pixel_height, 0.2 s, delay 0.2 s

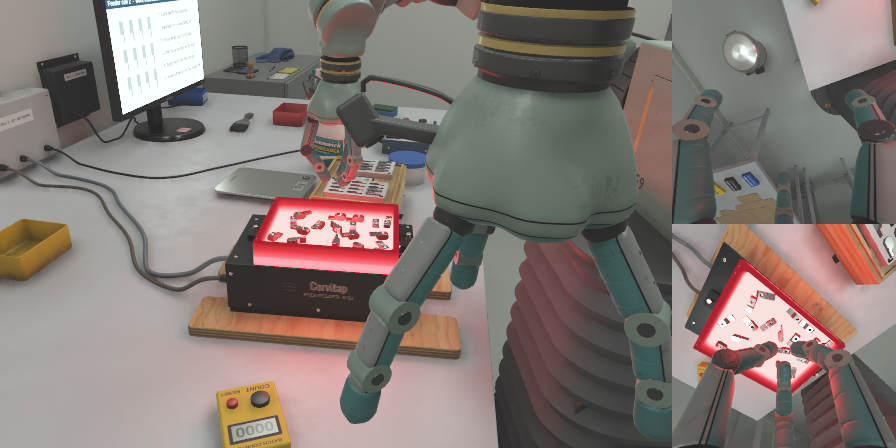R 9 301 784, 0 100 3, 100 0 4, 18, tips 0 -17 147, 15 8 147, -15 9 147. L 90 191 231, 0 100 0, 5 0 100, 142, tips 0 82 147, 71 -41 147, -71 -41 147. Base. Camera 517, 1 45 89, 100 -2 0

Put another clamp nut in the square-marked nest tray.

R337188193498496499500t500500500i500500500m500500500 L488347326500500500500 B500500500
